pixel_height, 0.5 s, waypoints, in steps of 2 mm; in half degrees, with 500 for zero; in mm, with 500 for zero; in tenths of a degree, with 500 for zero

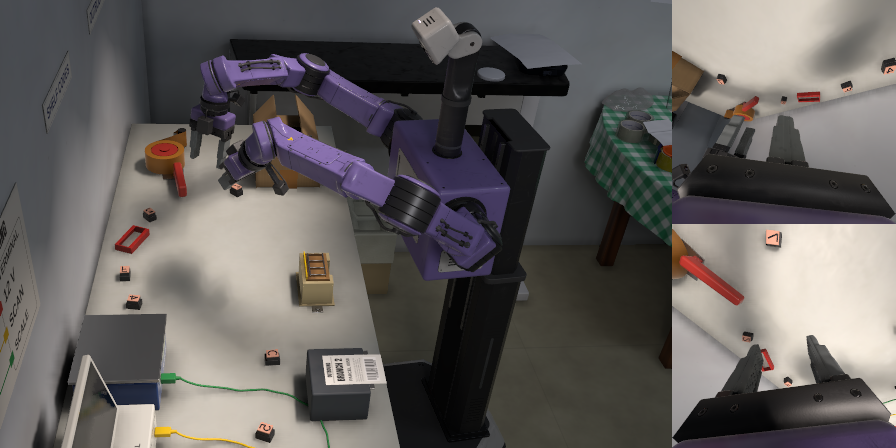R -246 935 1612, -13 99 -7, 91 9 -40, 62. L -181 894 1439, -49 77 42, -65 0 -76, 0. Base. Camera 1971, 4 57 82, 100 -7 0

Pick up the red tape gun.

R184150488553448489496 L225181539500500500501 B500500500
